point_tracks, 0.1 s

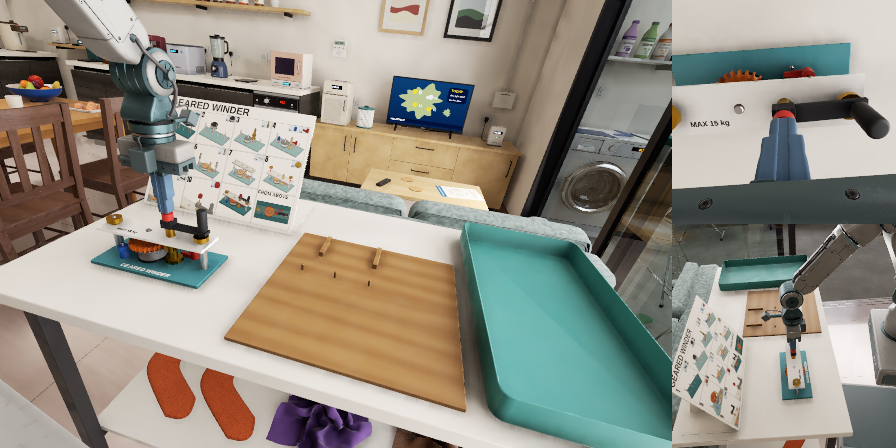R -312 -34 599, -9 88 47, 97 18 -15, 0. Camera 406, 10 -88 -46
0: (154.3, 139.0, 0.543)
1: (160.2, 203.4, 0.601)
2: (170.0, 205.3, 0.598)

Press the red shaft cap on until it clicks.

0: (155.5, 146.1, 0.549)
1: (161.1, 209.3, 0.606)
2: (170.8, 211.2, 0.603)
